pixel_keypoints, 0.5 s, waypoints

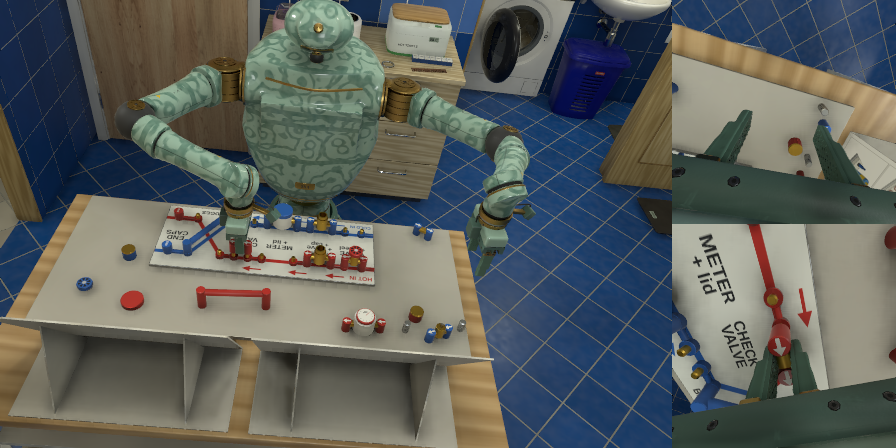R -236 54 1338, -10 72 69, -4 69 -72, 15. L 324 79 1246, -10 72 68, 4 69 -72, 69. Base. Camera 1045, 11 -72 -68

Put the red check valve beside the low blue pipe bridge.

R403488512406536507404545515 L654493500 B500500500
